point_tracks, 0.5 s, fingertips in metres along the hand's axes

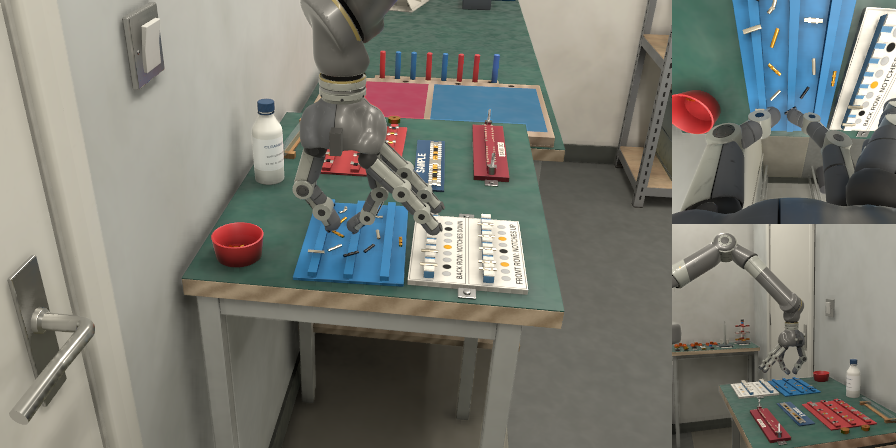R 11 -9 980, 1 87 49, 99 7 -15, 8, tips 0 -17 176, 30 125 157, 0 14 178, -30 124 157. Base. Camera 536, -1 -87 -49
0: (342.1, 135.9, 0.922)
1: (332.9, 215.7, 0.982)
2: (352.8, 217.0, 0.978)
3 thumb: (0.000, -0.017, 0.176)
4 index: (0.030, 0.125, 0.157)
5 middle: (0.000, 0.014, 0.178)
6 ring: (-0.030, 0.124, 0.157)
base: (0.000, 0.000, 0.000)

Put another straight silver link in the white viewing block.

0: (314.2, 139.5, 0.915)
1: (305.9, 219.6, 0.975)
2: (325.9, 221.1, 0.971)
base: (0.000, 0.000, -0.001)
